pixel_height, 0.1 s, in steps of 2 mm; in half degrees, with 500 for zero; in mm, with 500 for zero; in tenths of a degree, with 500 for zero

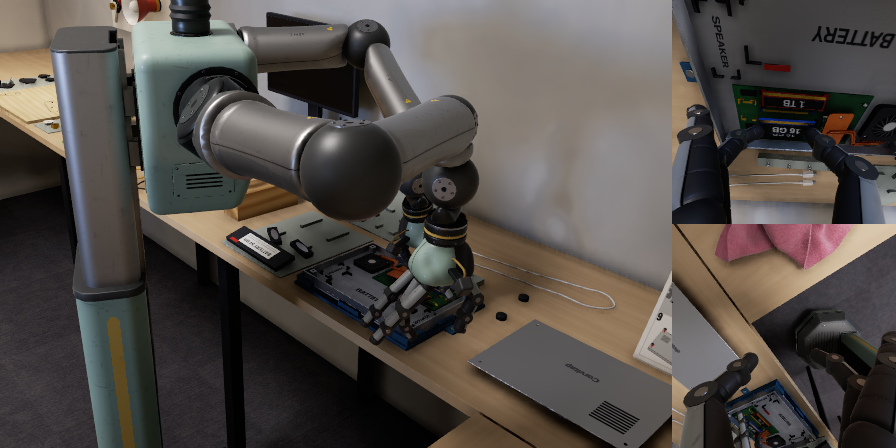R 163 573 875, 0 100 -1, -96 0 -27, 59, tips 0 -39 145, 23 102 129, 0 38 146, -23 103 129. L 197 691 1253, 16 97 16, -68 -1 74, 47, tips 0 33 145, 23 -89 140, 0 -31 147, -23 -87 140. Base. Camera 1532, 1 42 91, 100 -2 0

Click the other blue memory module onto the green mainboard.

R435326480500500500501t500500500i500500500m500500500r500500500 L423276416500500500486t500496500i500495496m500508498r500500500 B500500500
